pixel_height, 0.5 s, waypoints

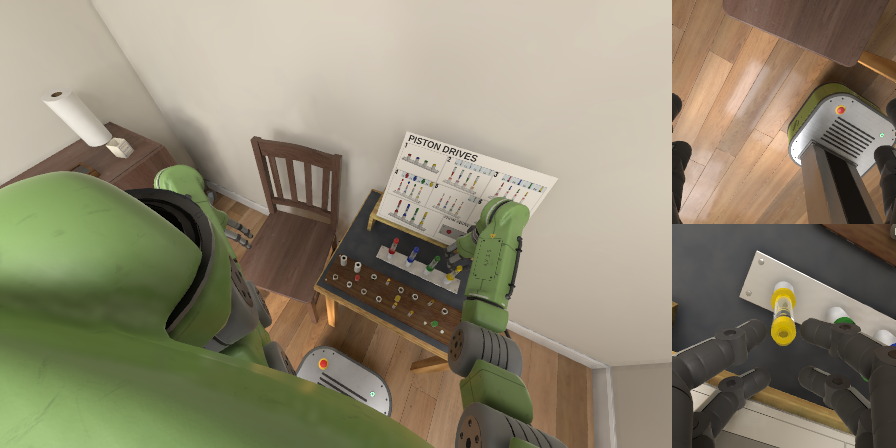R 388 716 326, 0 100 0, -100 0 2, 20, tips 19 -18 146, 18 18 146, -18 18 147, -18 -18 147. L -339 650 365, 0 100 0, 100 0 4, 126, tips 18 74 147, 18 -74 147, -18 -74 147, -18 74 147. Base. Camera 835, 0 84 55, 100 0 0

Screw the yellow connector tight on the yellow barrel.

R458261118500500500491t500503500i500495500m500491500r500509500 L223240185500501501500 B500500500
